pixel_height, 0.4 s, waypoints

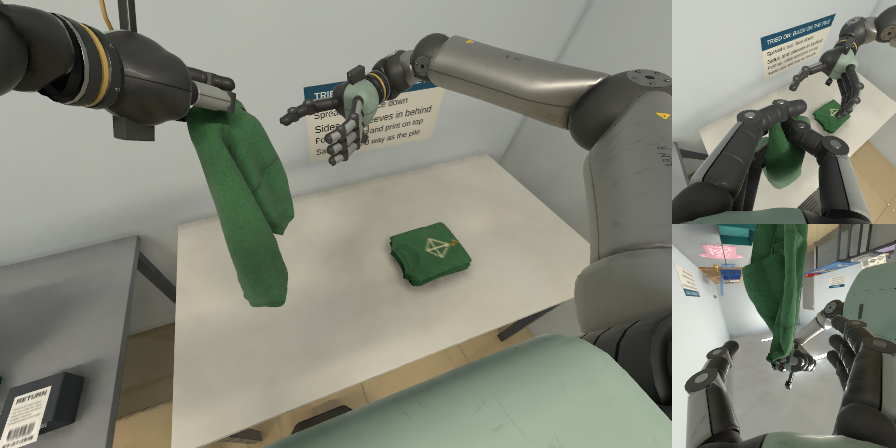R -43 265 427, -72 15 -68, 69 -1 -73, 106, tips 0 -63 146, 23 61 147, 0 61 147, -23 61 147. L -155 174 352, 27 56 78, 95 0 -32, 0, tips 0 4 141, 23 14 139, 0 -11 150, -23 10 141. Base. Head -18 50. Camera 856, 0 77 64, 100 0 0

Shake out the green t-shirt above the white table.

R296140588500500500475t500510499i500482499m500482499r500482499 L217101682500500500501t500482488i500501499m500526487r500503498 B500500500
